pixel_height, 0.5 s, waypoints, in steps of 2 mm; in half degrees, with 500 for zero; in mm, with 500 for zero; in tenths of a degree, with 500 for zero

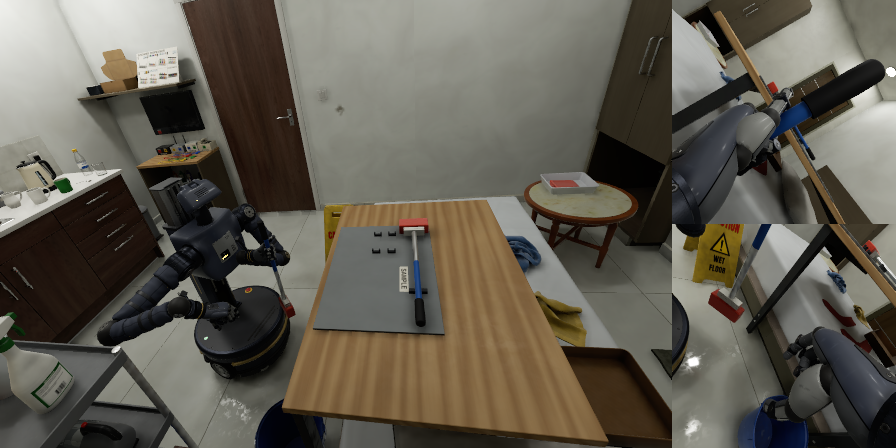R -571 915 865, 9 99 6, 84 -10 54, 41, tips 15 8 124, 15 85 125, 7 43 74, -10 40 66, -21 39 60. L -406 778 1115, 49 -28 -83, -84 11 -53, 0, tips 64 -97 78, 22 -39 61, 6 -39 52, -12 -37 47, -28 -35 52. Base. Camera 1583, -7 51 86, 99 14 0

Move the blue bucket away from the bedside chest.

R228321334500500500501t500500500i500500500m500500498r500501500l501500499 L270252403501501499500t500501501i500498497m500495500r500497499l500498497 B501500495
